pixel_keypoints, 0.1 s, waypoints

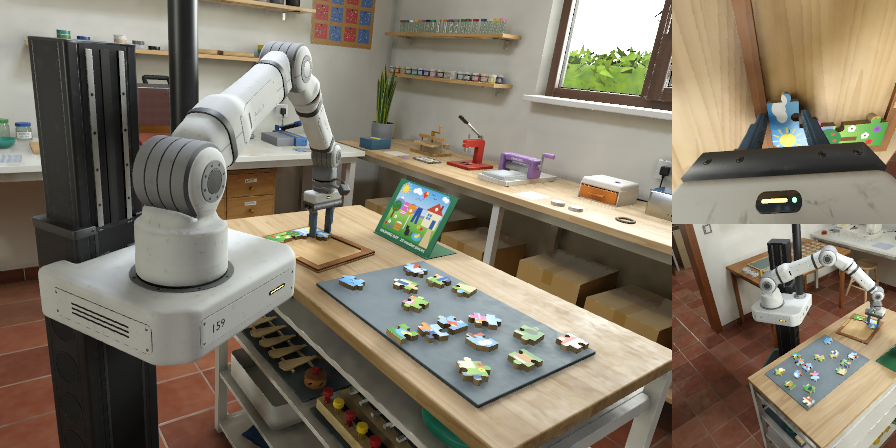R -46 19 1466, -8 95 31, -69 17 -70, 50. Base. Camera 507, 8 -95 -31

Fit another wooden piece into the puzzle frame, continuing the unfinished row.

R490438486496495486479500486 B501500500
